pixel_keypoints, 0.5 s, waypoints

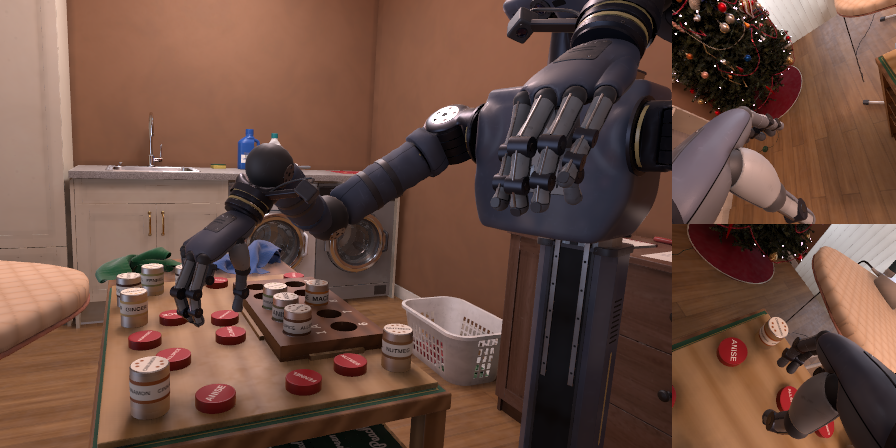R -166 119 678, -4 99 17, -67 10 -74, 54, tips 15 12 124, 24 81 126, 7 81 126, -10 40 66, -22 39 60. L 180 -26 422, -4 99 16, 76 -7 64, 96, tips 15 12 123, 21 -106 124, 4 -106 125, -13 -107 122, -28 -104 102. Base. Camera 334, 4 -99 -16

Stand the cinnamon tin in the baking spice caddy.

R317530345345665348289687347t500500500i500501500m500500500r500500500l500500499 L720240499734451500670457500 B500500500
